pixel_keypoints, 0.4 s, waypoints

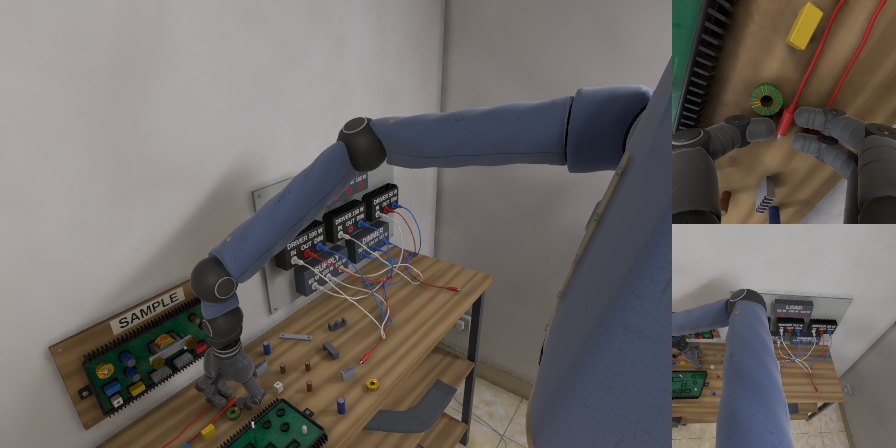R -242 418 935, -6 86 51, -96 -20 22, 18, tips 0 -21 159, 15 20 160, -15 19 160. Base. Camera 750, -6 -91 -40

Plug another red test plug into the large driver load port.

R393713501405769500389760502t500500500m500500500 B500500500
